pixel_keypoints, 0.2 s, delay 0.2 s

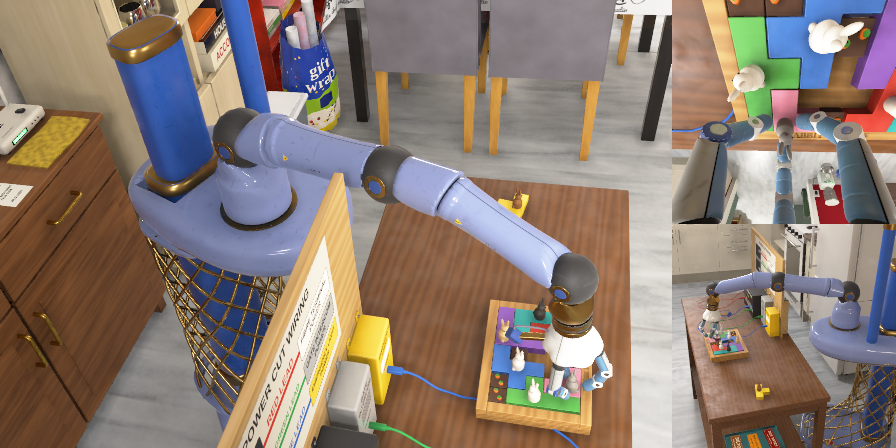R 397 266 1226, 21 74 64, 69 -57 44, 31, tips 0 -24 146, 21 12 146, -20 12 145. Base. Camera 1122, -11 -73 -68

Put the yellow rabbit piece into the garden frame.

R732624477726716475745682477t500498501i501501501m498501501 B500500500
